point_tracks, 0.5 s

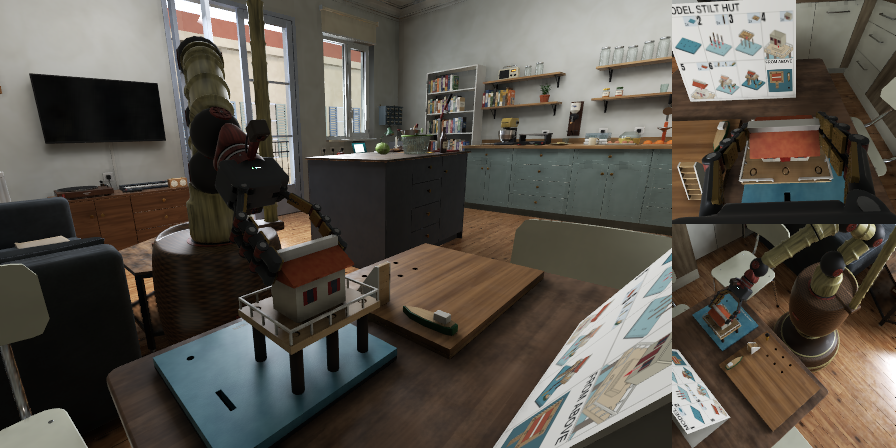R -38 40 442, 58 68 -44, -73 19 -66, 99. Camera 1062, -3 -97 -25
0: (261.2, 194.1, 0.495)
1: (338.8, 243.2, 0.481)
2: (266.4, 266.3, 0.403)

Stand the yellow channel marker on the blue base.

0: (261.4, 194.5, 0.495)
1: (342.6, 242.4, 0.486)
2: (261.5, 268.8, 0.398)
